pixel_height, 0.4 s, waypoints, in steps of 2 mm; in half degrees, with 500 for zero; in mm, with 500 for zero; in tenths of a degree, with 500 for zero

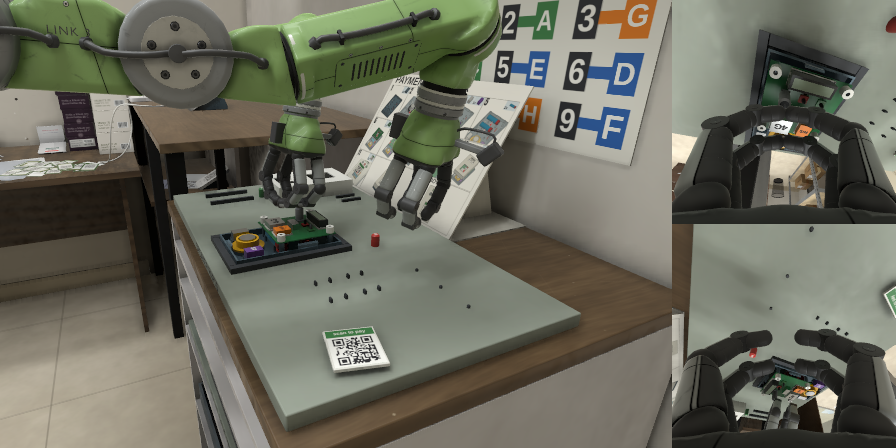R 100 220 580, -16 98 11, -55 0 -84, 21, tips 18 -19 130, 18 18 130, -18 19 131, -18 -19 131. L -76 247 703, -15 98 -14, 66 0 -75, 0, tips 18 8 131, 18 -6 131, -18 -7 131, -18 7 131. Base. Camera 1184, 0 36 93, 100 -1 0

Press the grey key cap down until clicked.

R406219482500500500499t500500500i500500500m500500500r500500500 L287208467500500500501t500498498i500505498m500505497r500494497 B500500500
